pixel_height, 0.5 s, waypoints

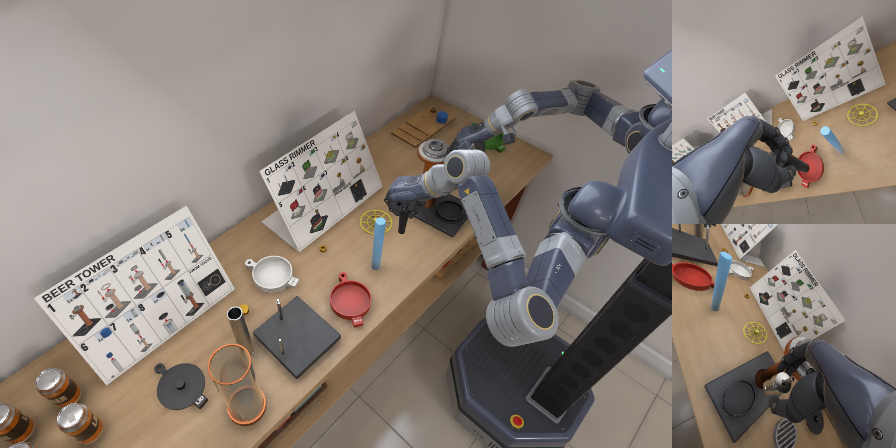R 395 946 1068, 2 100 1, -98 2 18, 39, tips 15 20 124, 24 74 126, 7 74 125, -10 40 66, -21 39 59. L 166 816 743, 0 100 0, 87 0 -50, 15, tips 15 -31 124, 23 -60 125, 5 -61 125, -10 -43 56, -22 -42 51. Base. Camera 1196, 0 76 65, 100 0 0

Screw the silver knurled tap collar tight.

R463161251498399501492t500507500i500491500m500493500r500500500l500499500 L404210380500500500486t503469487i497517494m500514493r500501500l500500500 B500500500
